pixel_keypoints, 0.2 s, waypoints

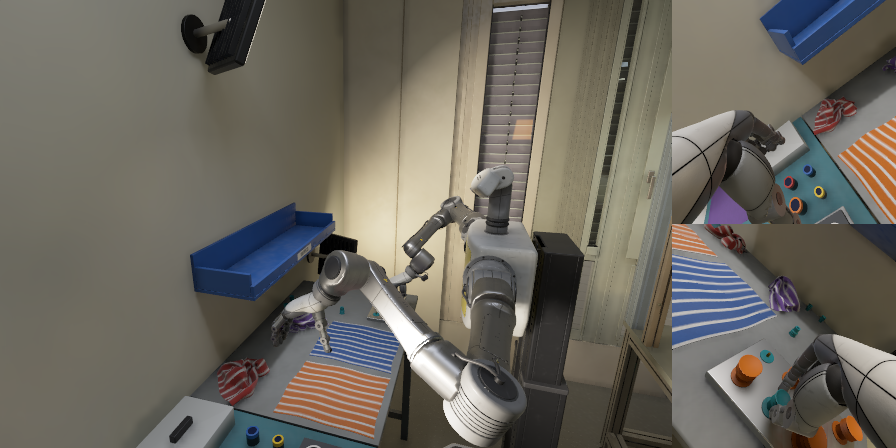R 253 347 1623, -4 96 28, -100 -6 5, 7, tips 16 35 134, 17 68 135, 7 49 68, -11 47 60. L -75 281 895, 1 96 28, 95 8 -32, 104, tips 9 10 133, 25 -112 135, 7 -113 135, -11 -113 131. Base. Camera 831, -1 -96 -28

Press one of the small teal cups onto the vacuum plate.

R559581501558619501555619500t500517495i501484495m500500500r500500500 L466605500492680500445666500 B500500500
